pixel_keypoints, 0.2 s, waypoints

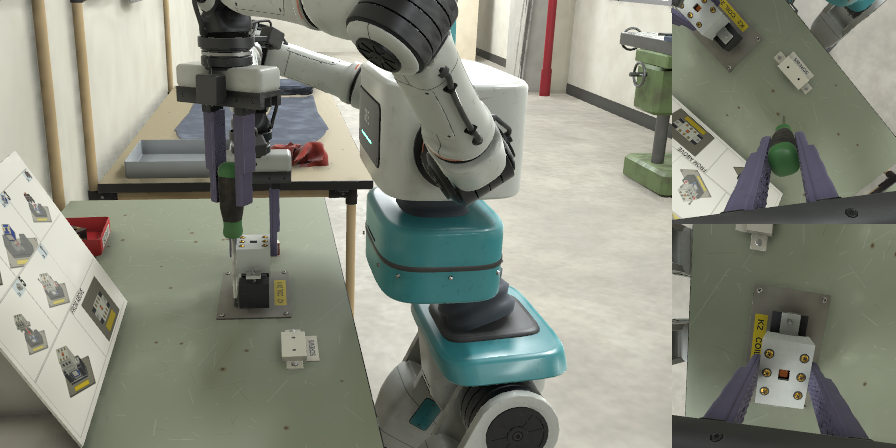R -139 41 1333, -1 95 31, -100 2 -8, 56. L -136 -40 1031, -1 95 30, 88 15 -46, 29. Base. Camera 538, 1 -95 -31

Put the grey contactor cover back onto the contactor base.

R416434500439536500397537500 L392317500408456502384451498 B500500500
